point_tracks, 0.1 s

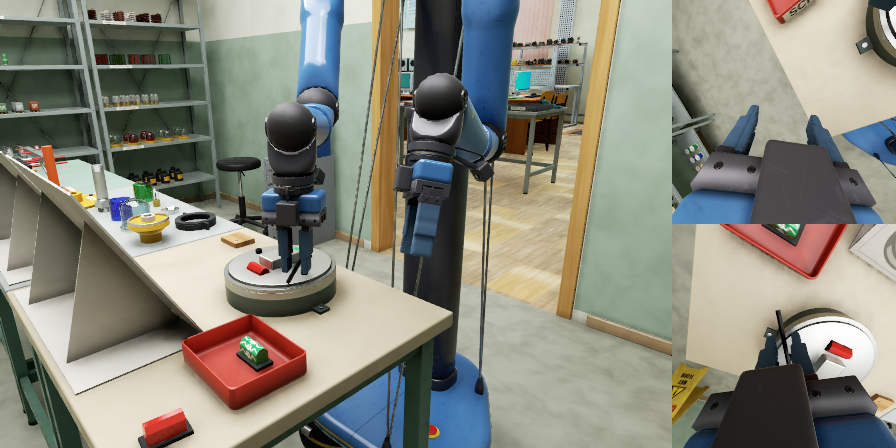R -66 66 774, 1 96 28, -98 -4 19, 22. L 118 34 689, -17 99 -3, -4 2 100, 70. Base. Camera 399, -2 -95 -31
0: (292.8, 192.1, 0.740)
1: (307.8, 263.6, 0.770)
2: (283.3, 262.0, 0.778)
10: (428.0, 166.4, 0.692)
11: (408.6, 245.4, 0.733)
12: (421.5, 247.2, 0.644)
base: (0.000, 0.000, 0.000)

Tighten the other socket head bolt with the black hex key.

0: (289.8, 195.0, 0.730)
1: (305.1, 268.2, 0.756)
2: (280.2, 266.7, 0.764)
10: (427.9, 166.5, 0.692)
11: (408.6, 245.5, 0.733)
12: (421.5, 247.3, 0.644)
